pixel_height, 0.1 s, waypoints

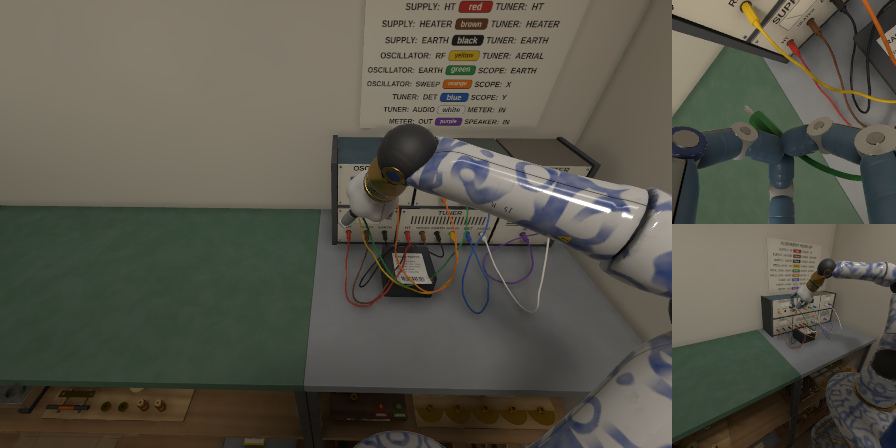R 44 367 491, -17 79 59, 23 61 -75, 1, tips 0 -9 130, 9 1 133, -7 2 133. Base. Head 1 39. Camera 622, 0 63 78, 100 0 0

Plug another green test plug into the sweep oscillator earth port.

R372204225503530501499t500509495i480493485m520491484 B500500500 E500500
